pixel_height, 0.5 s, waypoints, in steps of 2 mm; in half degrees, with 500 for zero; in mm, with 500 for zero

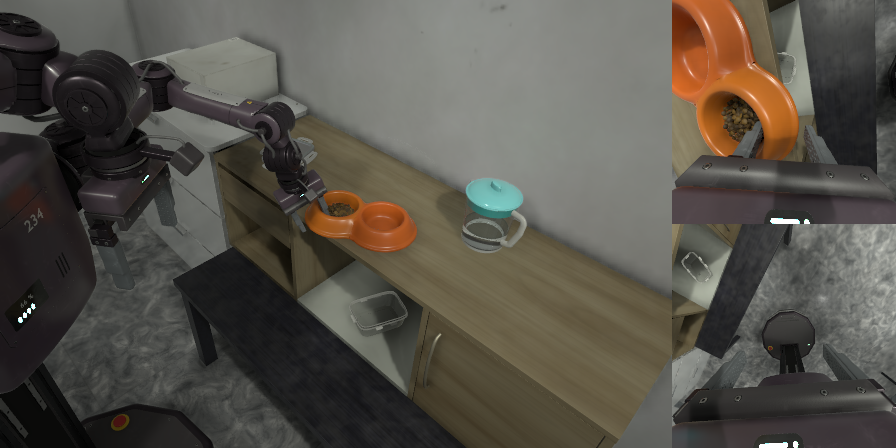R -239 415 462, 0 100 0, -17 0 -99, 110. L -50 742 926, 30 94 14, -85 33 -41, 58. Camera 1537, 0 63 77, 100 -1 0

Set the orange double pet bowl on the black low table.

R146245561500500500500 L313218398500500500451
